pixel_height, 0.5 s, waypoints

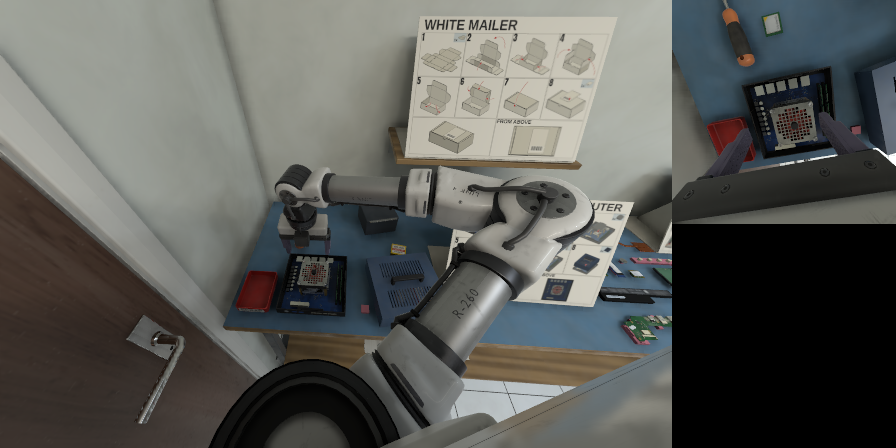R -76 478 383, 1 99 10, 100 0 -4, 94. Base. Head -16 45. Camera 621, 0 71 71, 100 0 0

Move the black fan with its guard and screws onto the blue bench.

R311262115489502500500 E500500
